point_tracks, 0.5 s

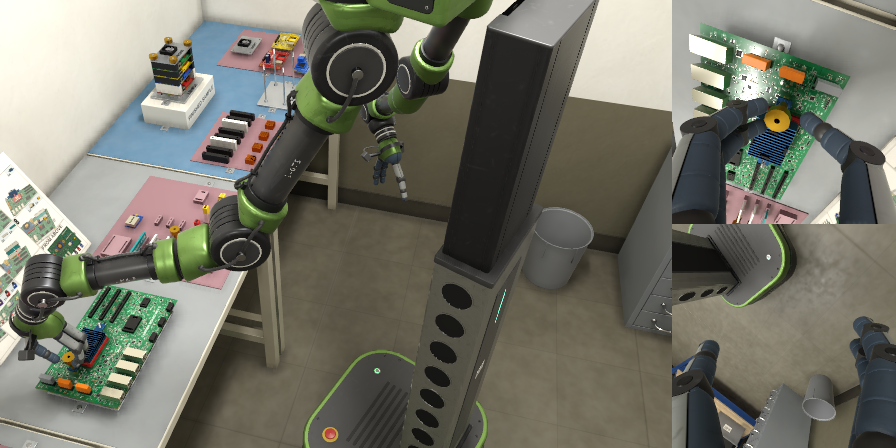R 164 -108 1839, 9 89 45, -43 -37 82, 126, tips 0 -75 146, 12 74 147, -12 74 147. L -537 263 1231, 14 71 69, -99 8 12, 31, tips 0 25 146, 12 -24 146, -12 -24 146. Base. Camera 2000, 2 -72 -70
0: (388.2, 148.2, 1.785)
1: (403.2, 194.7, 1.779)
2: (378.2, 178.6, 1.899)
3: (0.000, -0.075, 0.146)
4: (0.012, 0.074, 0.147)
5: (-0.012, 0.074, 0.147)
10: (35.4, 319.3, 1.148)
11: (52.3, 356.3, 1.235)
12: (76.4, 355.0, 1.228)
13: (0.000, 0.025, 0.146)
14: (0.012, -0.024, 0.146)
15: (-0.012, -0.024, 0.146)
base: (0.000, 0.000, 0.000)

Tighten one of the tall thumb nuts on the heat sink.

0: (388.7, 148.3, 1.784)
1: (403.6, 194.8, 1.778)
2: (378.6, 178.7, 1.898)
10: (36.0, 319.3, 1.148)
11: (54.6, 356.3, 1.233)
12: (75.2, 355.1, 1.228)
13: (0.000, 0.019, 0.146)
14: (0.012, -0.020, 0.146)
15: (-0.012, -0.019, 0.146)
